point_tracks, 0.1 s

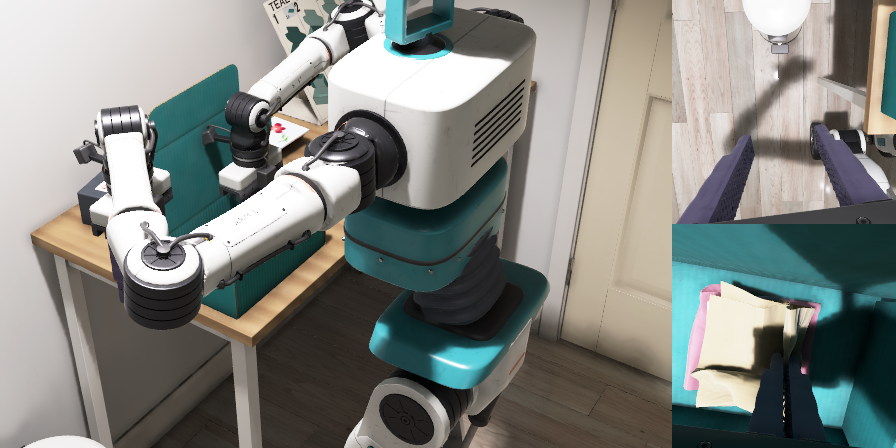R -150 22 1833, 1 82 57, 54 -48 69, 3. L -287 87 1469, 0 82 57, 45 -51 74, 64. Base. Camera 1106, 0 -82 -57
0: (250.9, 180.1, 1.764)
1: (250.8, 237.8, 1.825)
2: (258.1, 231.8, 1.841)
10: (133.0, 214.3, 1.401)
11: (158.4, 266.0, 1.500)
12: (125.0, 297.0, 1.438)
base: (0.000, 0.000, 0.000)

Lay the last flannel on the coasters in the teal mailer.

0: (252.6, 179.6, 1.766)
1: (248.7, 239.8, 1.820)
2: (262.2, 228.9, 1.849)
10: (133.0, 214.3, 1.401)
11: (158.4, 266.1, 1.500)
12: (125.0, 297.1, 1.438)
